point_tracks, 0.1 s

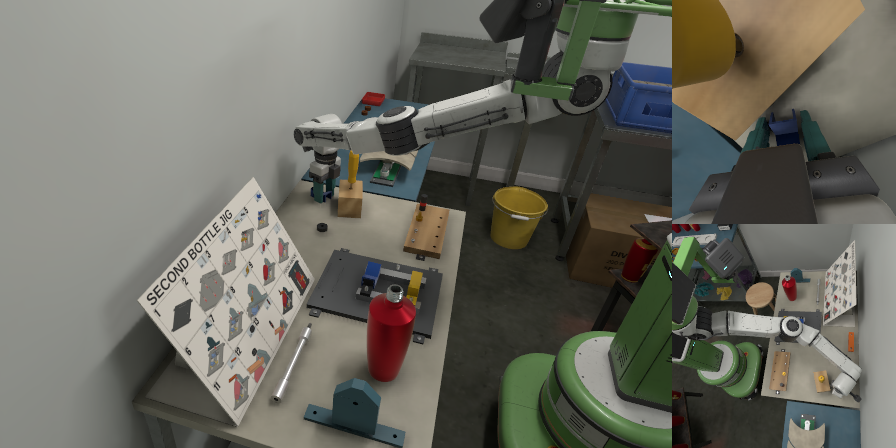R -37 -91 1508, -4 82 57, -62 43 -66, 46. Base. Camera 797, 4 -82 -57
0: (324.5, 159.8, 1.440)
1: (329.8, 190.0, 1.530)
2: (316.6, 198.1, 1.486)
base: (0.000, 0.000, 0.000)

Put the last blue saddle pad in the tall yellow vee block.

0: (324.4, 160.0, 1.440)
1: (325.8, 192.5, 1.517)
2: (320.6, 195.7, 1.500)
